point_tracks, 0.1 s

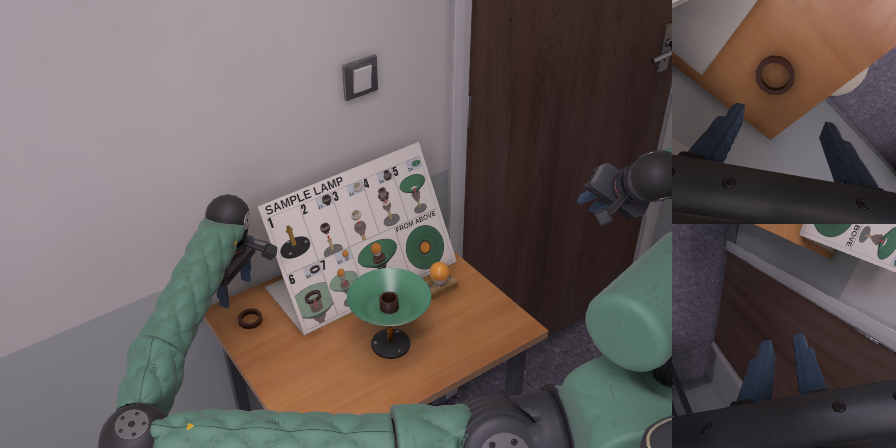R 504 -43 1528, -24 19 95, -82 -56 -10, 20. L -218 140 1661, -2 75 67, -44 59 -67, 76. Camera 1220, -7 -79 -61
0: (625.3, 187.4, 1.414)
1: (596.8, 207.2, 1.530)
2: (580.8, 195.8, 1.526)
10: (230.2, 247.7, 1.581)
11: (222.1, 302.7, 1.629)
12: (245.8, 273.9, 1.694)

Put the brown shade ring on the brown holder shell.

0: (634.6, 183.2, 1.420)
1: (607.6, 202.1, 1.537)
2: (591.4, 191.1, 1.534)
10: (235.7, 257.9, 1.618)
11: (239.0, 314.4, 1.657)
12: (246.0, 283.5, 1.731)
